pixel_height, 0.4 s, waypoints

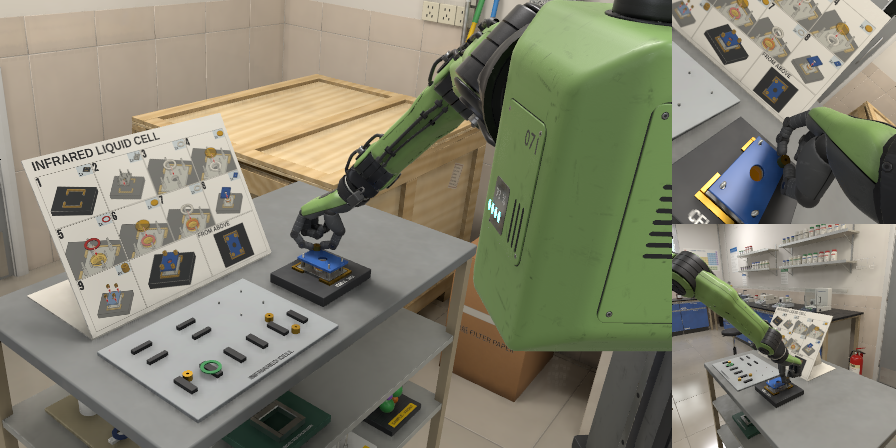R 6 613 1182, 0 100 0, -89 0 46, 0, tips 9 37 107, 27 56 107, 7 44 75, -10 40 66. Base. Camera 658, 3 42 91, 100 -7 0

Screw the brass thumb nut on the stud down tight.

R316250045499499499500t508503497i495496497m500499499r500500499 B500500499
